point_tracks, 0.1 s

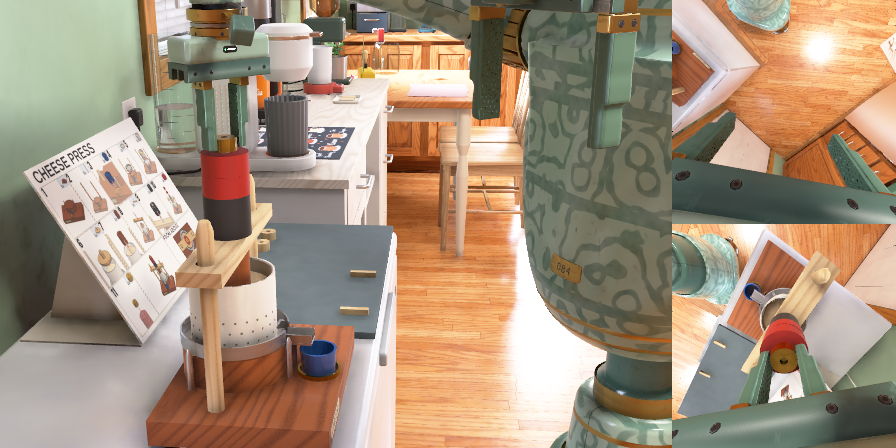R -134 -103 982, 1 95 31, -78 20 -59, 29. L 144 -77 579, 1 95 31, 48 26 -84, 110. Base. Camera 1375, -1 -95 -31
0: (217.3, 34.5, 0.945)
1: (240.3, 134.2, 0.996)
2: (205.0, 139.9, 0.967)
10: (551.1, -66.4, 0.542)
11: (609.1, 129.4, 0.525)
12: (481.7, 100.9, 0.634)
base: (0.000, 0.000, 0.000)

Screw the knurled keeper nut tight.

0: (217.1, 34.1, 0.945)
1: (231.4, 136.1, 0.984)
2: (214.5, 137.0, 0.980)
10: (551.8, -66.7, 0.543)
11: (609.8, 129.0, 0.525)
12: (482.3, 100.5, 0.634)
